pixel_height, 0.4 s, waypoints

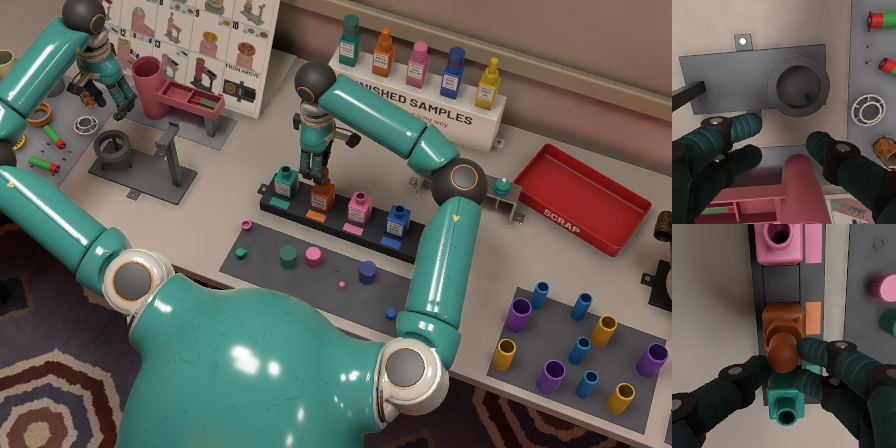R -8 1382 1035, 3 100 -2, -37 -1 -93, 14, tips 0 -16 146, 12 16 147, -12 13 146. L -411 1337 1147, 0 100 0, -86 0 50, 28, tips 0 23 146, 12 -22 147, -12 -22 146. Base. Camera 1520, 1 84 55, 100 -2 0

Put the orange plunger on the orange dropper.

R318170129500500500498t500501499i500498500m500500500 L110104183500500500501t500500500i500500500m500500500 B500500500
